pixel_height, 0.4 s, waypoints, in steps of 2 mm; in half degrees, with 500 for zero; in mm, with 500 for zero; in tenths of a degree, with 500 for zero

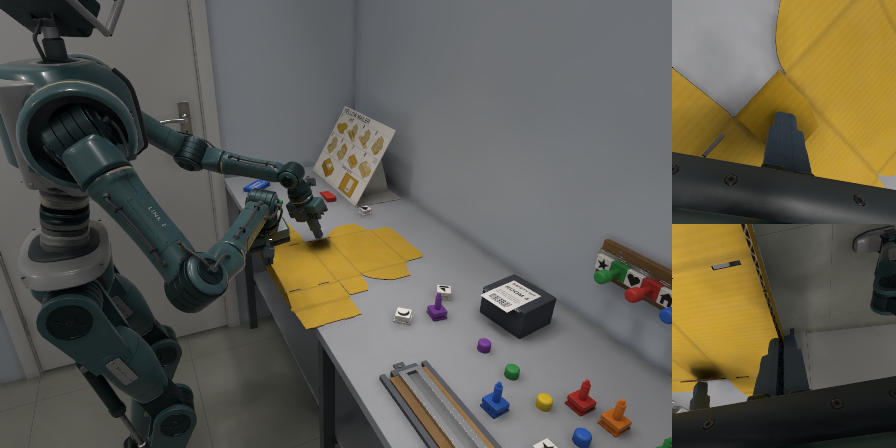R -174 622 1049, -5 93 37, -90 12 -42, 3. L -52 655 1260, 34 93 12, 81 -23 -54, 0. Base. Camera 1456, 0 44 90, 100 0 0

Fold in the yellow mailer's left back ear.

R271257417490500523497 L318237394511514503501 B500500500
